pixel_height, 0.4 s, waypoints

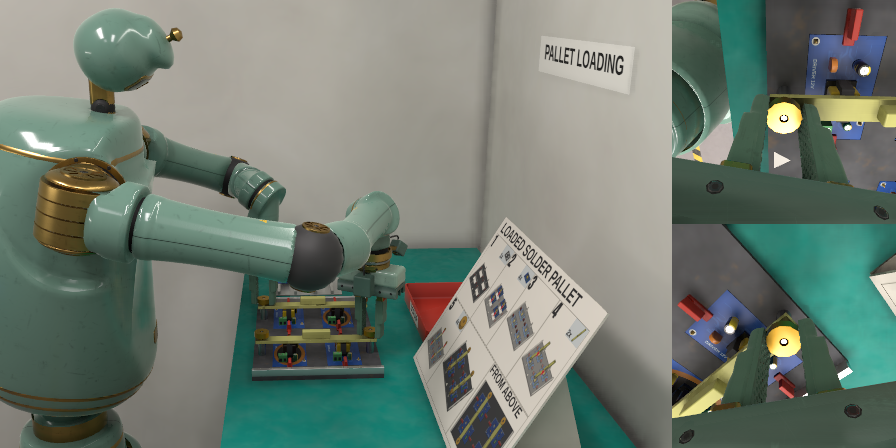R 67 557 1249, 0 100 0, 91 0 -42, 24. L -137 558 1396, 0 100 0, 99 0 -14, 24. Base. Camera 611, 0 28 96, 100 -1 0

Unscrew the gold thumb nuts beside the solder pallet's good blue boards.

R369328053500421500477 L263296053500420500476 B500500500
